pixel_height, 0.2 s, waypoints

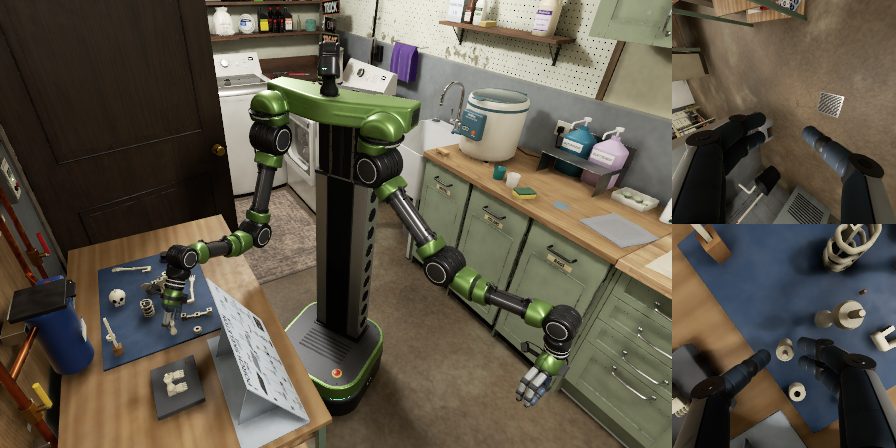R -532 995 893, -26 97 1, 1 0 100, 29, tips 0 -23 146, 12 23 146, -12 23 146. L 542 962 604, -46 78 -43, 73 60 32, 40, tips 0 29 146, 12 -28 147, -12 -28 147. Base. Camera 1069, 1 55 83, 100 -2 0

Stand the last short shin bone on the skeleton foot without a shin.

R170322064501499501492t500505500i500495500m500495500 L528398107500500500499t500499500i500500500m500500500 B500500500
